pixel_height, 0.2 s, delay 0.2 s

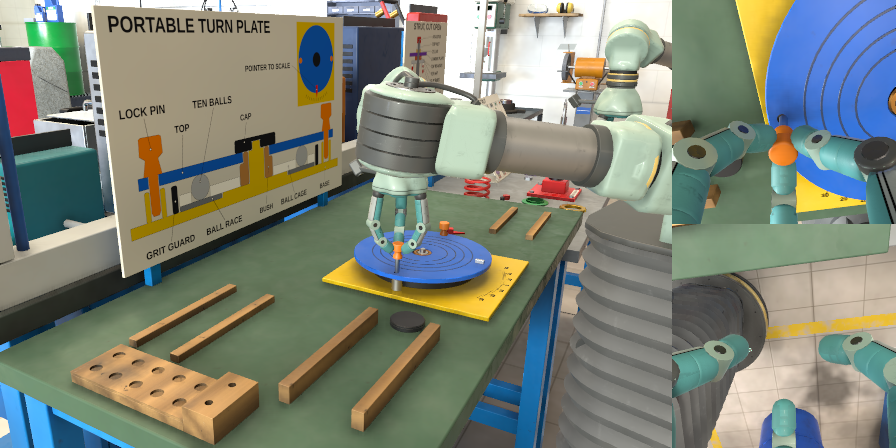R 599 254 1253, 0 100 0, 92 0 39, 54, tips 0 -35 147, 30 17 147, -30 17 147. L 104 331 909, 0 100 1, 17 -1 99, 14, tips 0 14 146, 13 -7 146, -14 -8 146. Base. Camera 424, 0 31 95, 100 -1 0

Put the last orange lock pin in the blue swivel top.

R609156170500500500501t500500500i500499500m500500500 L397250080500500500486t500490495i486508492m514508492 B500500500
